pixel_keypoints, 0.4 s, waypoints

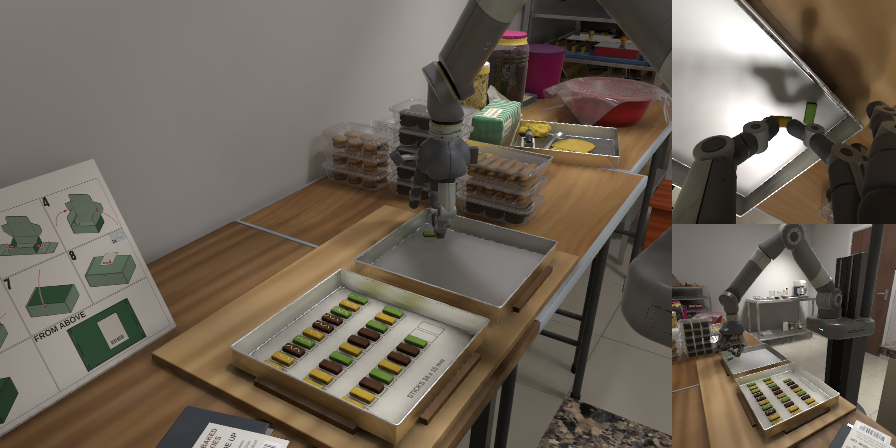R 203 -5 1270, 0 91 42, -8 -42 90, 8, tips 0 -18 175, 30 103 172, 0 13 177, -30 100 174. Camera 608, -1 -90 -43

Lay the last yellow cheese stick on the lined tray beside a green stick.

R604403438602497443598491438t500504499i500491504m500495498r500498500
